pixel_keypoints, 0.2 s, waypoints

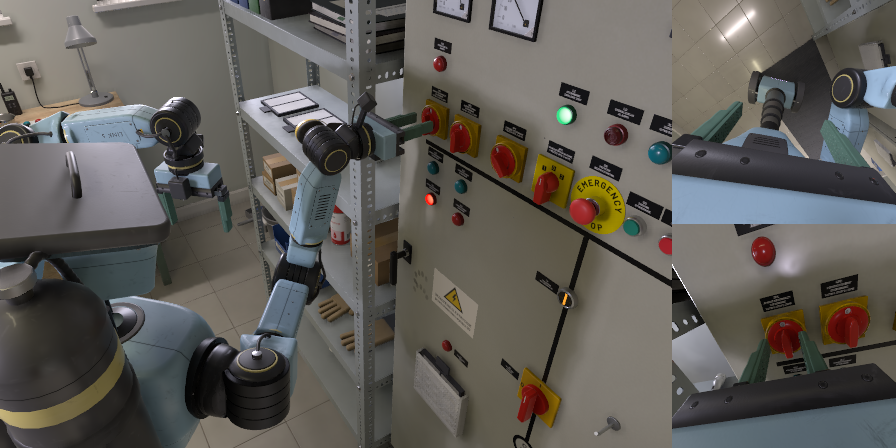R 163 -199 1009, 86 -32 39, 50 48 -72, 41. L -268 -6 1005, 4 82 57, 96 12 -25, 110. Camera 1827, -4 -82 -57

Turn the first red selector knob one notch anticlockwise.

R532372499580348486586351513 L351414500
